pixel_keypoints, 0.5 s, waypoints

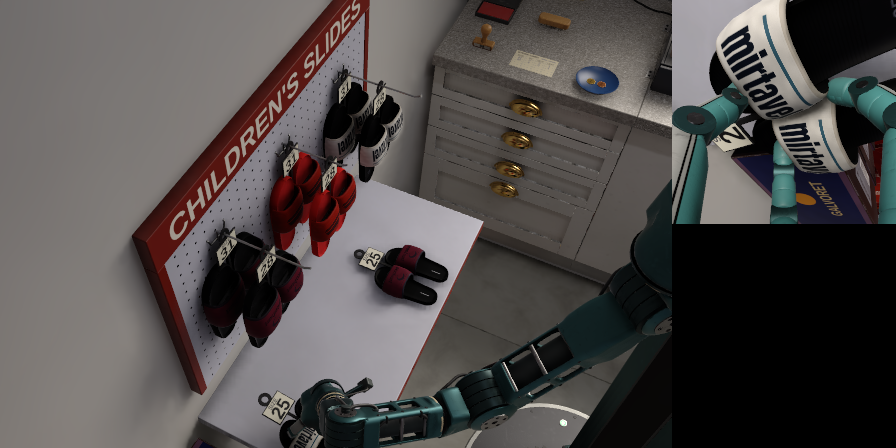R -49 396 1428, -26 48 84, 3 87 -49, 60, tips 0 -35 161, 38 22 154, -32 18 160. Camera 1444, -1 -62 -79

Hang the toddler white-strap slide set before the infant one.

R496768487475763485475813491t500509499i482489495m506496499
